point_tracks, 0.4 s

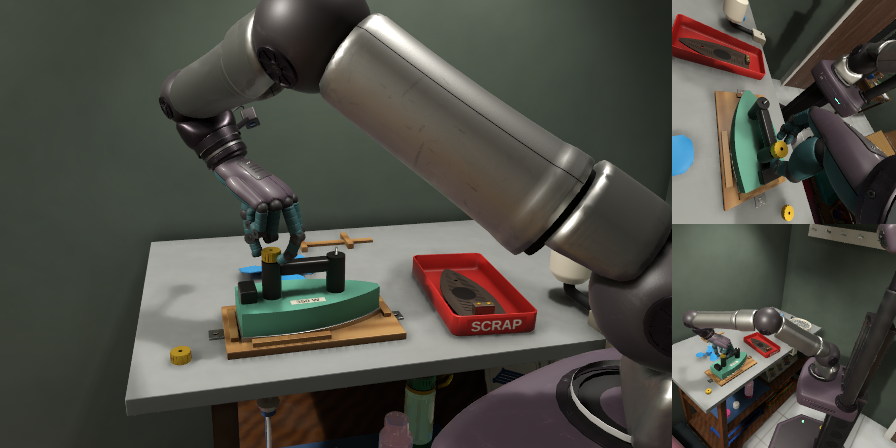R -91 37 815, -1 95 32, 90 15 -42, 31, tips 15 23 125, 24 69 125, 7 69 125, -10 42 58, -22 41 53. Base. Camera 426, 1 -95 -32
0: (267.9, 166.2, 0.776)
1: (255.3, 246.6, 0.825)
2: (285.8, 252.7, 0.804)
3: (0.015, 0.023, 0.125)
4: (0.024, 0.069, 0.125)
5: (0.007, 0.069, 0.125)
6: (-0.010, 0.042, 0.058)
7: (-0.022, 0.041, 0.053)
base: (0.000, 0.000, 0.000)

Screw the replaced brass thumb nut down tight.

0: (267.7, 165.3, 0.777)
1: (254.4, 246.2, 0.824)
2: (286.5, 251.3, 0.807)
3: (0.015, 0.024, 0.124)
5: (0.007, 0.070, 0.125)
6: (-0.010, 0.041, 0.064)
7: (-0.022, 0.040, 0.058)
